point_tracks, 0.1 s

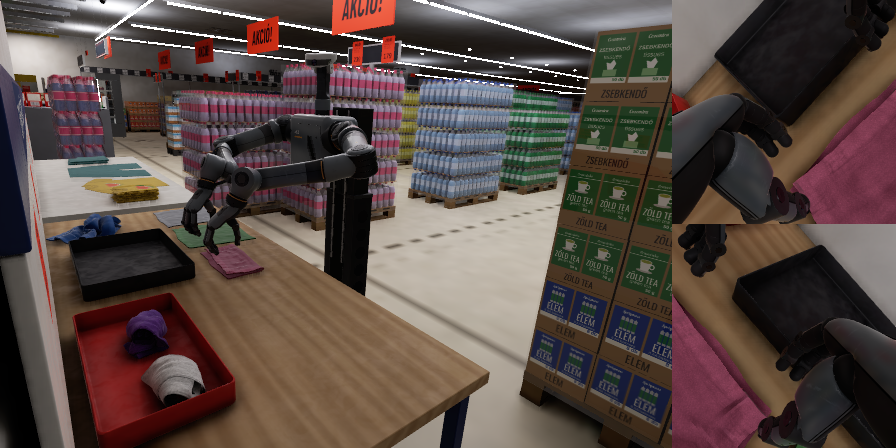R -458 13 1370, 12 90 41, -59 40 -70, 52, tips 17 13 124, 27 81 125, 6 81 125, -16 81 121. L -345 64 1229, 13 90 41, 91 -27 31, 52, tips 17 -13 124, 27 -81 125, 6 -81 125, -16 -81 121. Base. Camera 537, 4 -96 -29
0: (194.8, 194.8, 1.320)
1: (212.4, 222.6, 1.395)
2: (195.4, 231.0, 1.345)
3: (0.017, 0.013, 0.124)
4: (0.027, 0.081, 0.125)
5: (0.006, 0.081, 0.125)
6: (-0.016, 0.081, 0.121)
10: (215.5, 208.3, 1.181)
11: (236.3, 240.3, 1.241)
12: (213.5, 246.7, 1.218)
13: (0.017, -0.013, 0.124)
14: (0.027, -0.081, 0.125)
15: (0.006, -0.081, 0.125)
16: (-0.016, -0.081, 0.121)
base: (0.000, 0.000, 0.000)

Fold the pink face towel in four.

0: (193.2, 191.2, 1.339)
1: (209.0, 219.3, 1.414)
2: (192.6, 227.1, 1.361)
4: (0.026, 0.081, 0.125)
6: (-0.015, 0.081, 0.121)
10: (217.5, 207.9, 1.186)
11: (237.8, 241.0, 1.239)
12: (214.7, 246.1, 1.223)
13: (0.017, -0.012, 0.124)
15: (0.006, -0.082, 0.125)
16: (-0.015, -0.081, 0.121)
